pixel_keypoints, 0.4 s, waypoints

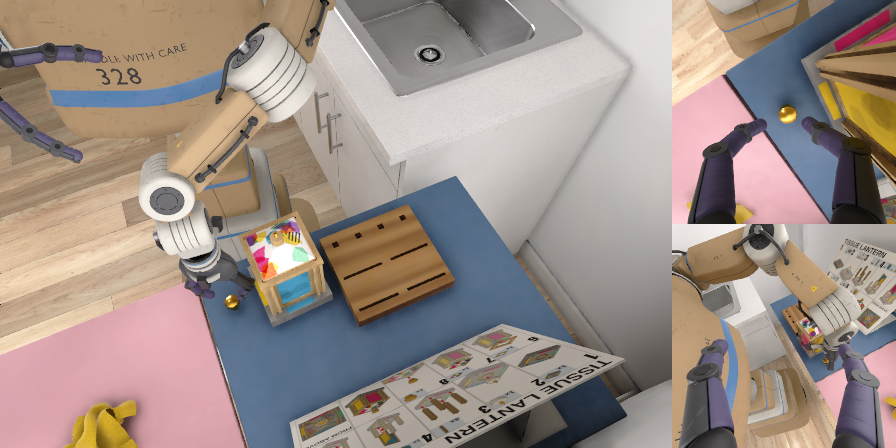R -334 -158 630, 84 18 51, -3 95 -30, 126, tips 0 -74 146, 0 74 147. L -204 128 884, 4 52 85, 100 2 -6, 40, tips 0 29 146, 0 -28 146. Base. Camera 872, -4 -52 -85

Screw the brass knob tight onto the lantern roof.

R140272500256248500235394500 L378572531410613529379612528t500500500i500500500 B500500500
